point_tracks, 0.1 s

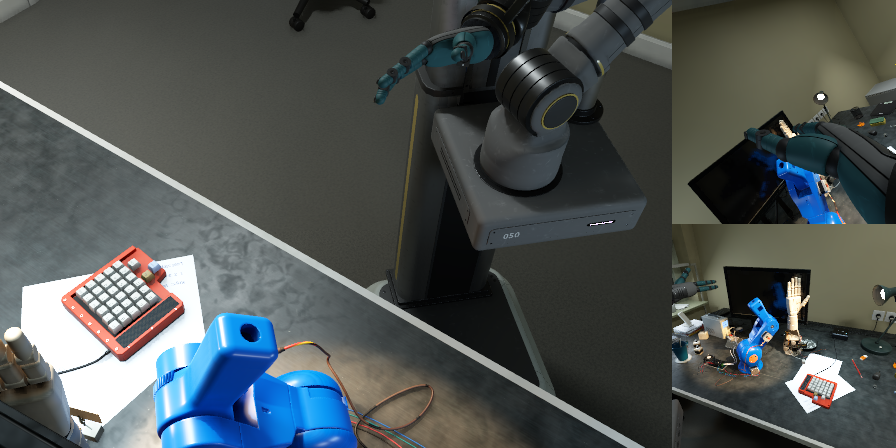R 121 -134 746, -3 84 -54, -100 -5 -3, 59, tips 65 41 90, 21 111 91, 3 113 99. Camera 1753, 0 -64 -77
0: (442.4, 19.4, 0.811)
1: (485.3, 98.9, 0.747)
2: (411.6, 94.8, 0.745)
3: (0.065, 0.041, 0.090)
4: (0.021, 0.111, 0.091)
5: (0.003, 0.113, 0.099)

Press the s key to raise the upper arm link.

0: (442.5, 19.3, 0.810)
1: (469.3, 98.0, 0.746)
2: (428.0, 95.7, 0.745)
3: (0.050, 0.086, 0.063)
4: (0.022, 0.120, 0.083)
5: (0.003, 0.125, 0.089)
